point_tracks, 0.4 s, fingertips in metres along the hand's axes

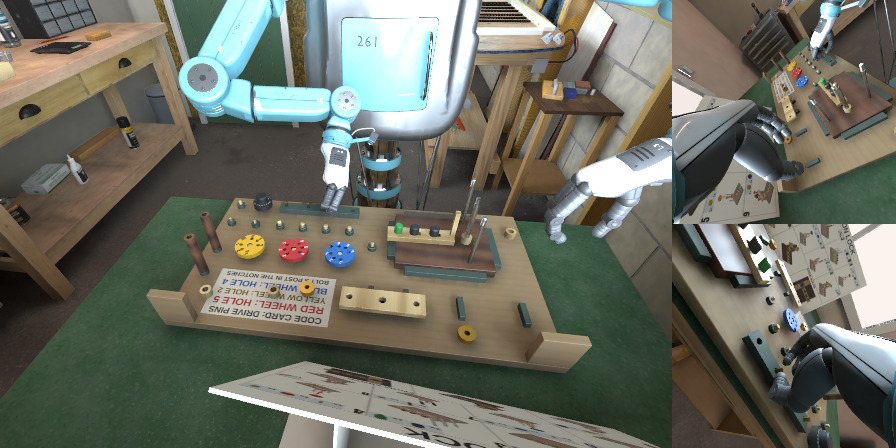R -20 -34 747, -28 77 57, 3 60 -80, 7, tips 18 32 106, 18 63 107, 6 44 74. L 331 7 458, 3 75 67, 100 -4 1, 42, tips 15 -18 125, 24 -75 126, 6 -75 125. Base. Camera 1306, -3 -75 -66
0: (341.9, 160.2, 0.679)
1: (326.1, 204.3, 0.758)
2: (326.2, 211.1, 0.737)
3 thumb: (0.018, 0.032, 0.106)
4 index: (0.018, 0.063, 0.107)
5 middle: (0.006, 0.044, 0.074)
10: (626.6, 149.8, 0.378)
11: (600.5, 227.5, 0.458)
12: (555.5, 229.3, 0.458)
13 thumb: (0.015, -0.018, 0.125)
14 index: (0.024, -0.075, 0.126)
15 middle: (0.006, -0.075, 0.125)
base: (0.000, 0.000, 0.000)

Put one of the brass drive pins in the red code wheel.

0: (342.2, 162.6, 0.683)
1: (326.5, 206.4, 0.761)
2: (326.6, 212.9, 0.741)
3 thumb: (0.018, 0.034, 0.106)
4 index: (0.018, 0.060, 0.108)
5 middle: (0.006, 0.044, 0.075)
10: (626.5, 149.9, 0.378)
11: (600.6, 227.5, 0.458)
12: (555.3, 229.4, 0.457)
15 middle: (0.006, -0.075, 0.126)
